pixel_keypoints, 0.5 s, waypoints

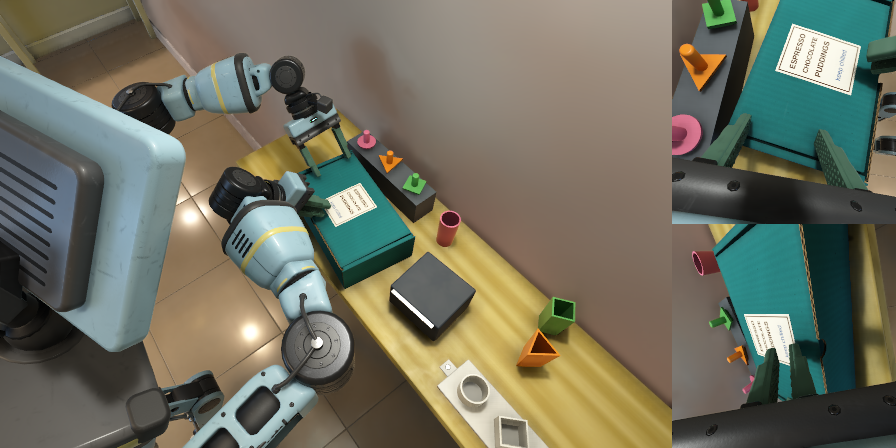R -30 -33 867, 68 9 73, -57 68 46, 13. L -11 -141 952, 43 81 41, -83 53 -19, 72. Base. Camera 814, -7 -55 -83

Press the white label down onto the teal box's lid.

R445459505495461504486478504 L471337503476425503513392504 B500500500
